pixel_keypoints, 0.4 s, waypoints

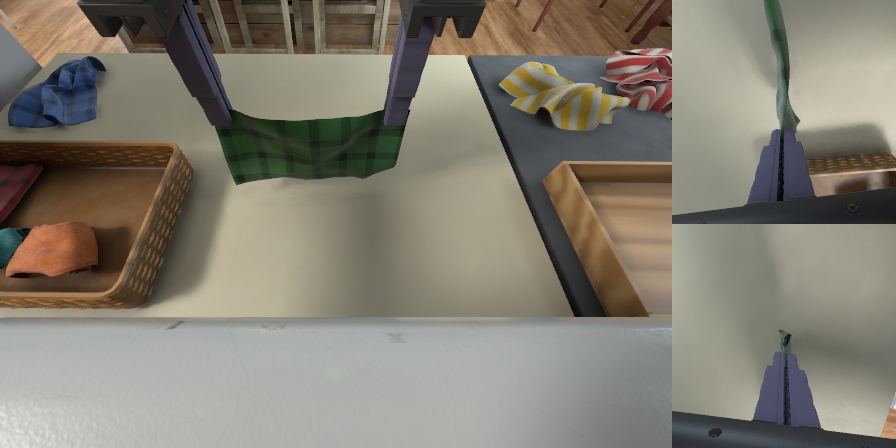R 71 -135 319, 0 43 90, 0 90 -43, 2. L -139 -135 319, 0 44 90, 0 90 -44, 2. Base. Head 0 60. Camera 1145, 0 -50 -87

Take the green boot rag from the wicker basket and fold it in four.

R566111813547234722548247738 L371110811405245737407232721 B500500500
